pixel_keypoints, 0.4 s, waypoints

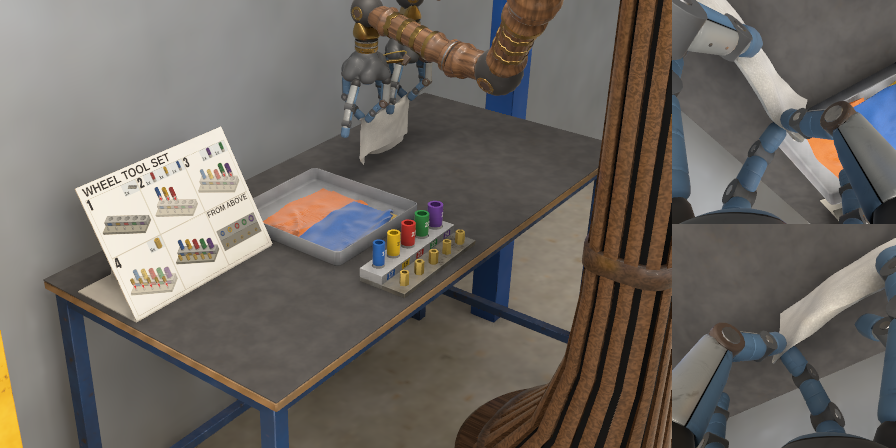R 196 -354 2755, 1 88 47, -89 -20 40, 0, tips 0 -10 175, 116 0 177, 0 8 174, -115 0 177. L 76 -280 2618, 0 88 47, 89 22 -40, 0, tips 0 9 176, 116 0 177, 0 -10 174, -116 0 177. Base. Camera 1166, 0 -88 -47

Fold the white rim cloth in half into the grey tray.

R562235488565300488557298489t500516489i500500500m500476482r500500500 L519265488521333488515331488t500483488i501500500m500525482r500500500 B500500500
